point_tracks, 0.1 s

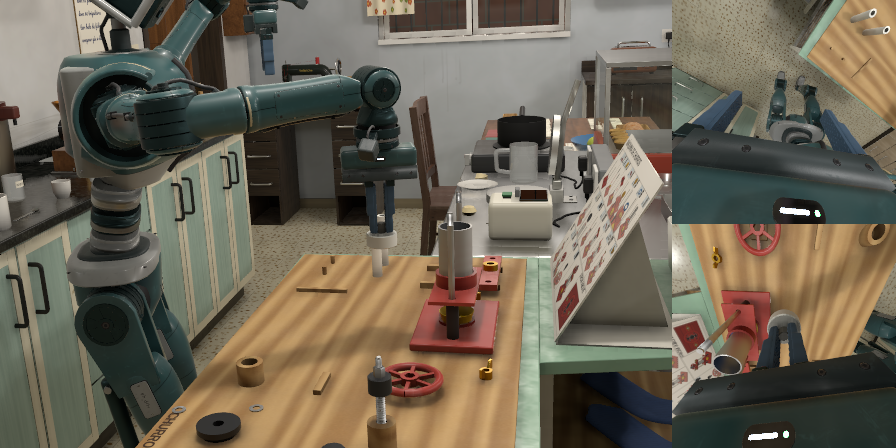R 69 0 1261, 6 96 28, -100 7 -1, 12. L -148 -342 1794, 6 96 27, 13 26 -96, 110. Base. Camera 1442, -6 -96 -27
0: (376.7, 146.0, 1.228)
1: (390.8, 222.4, 1.261)
2: (369.7, 223.8, 1.261)
10: (262.8, 9.4, 1.762)
11: (268.8, 68.5, 1.732)
12: (265.9, 63.9, 1.856)
base: (0.000, 0.000, 0.000)

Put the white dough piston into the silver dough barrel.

0: (401.9, 129.2, 1.239)
1: (411.4, 205.6, 1.272)
2: (398.5, 206.5, 1.272)
10: (263.0, 9.4, 1.762)
11: (268.9, 68.5, 1.732)
12: (266.0, 64.0, 1.856)
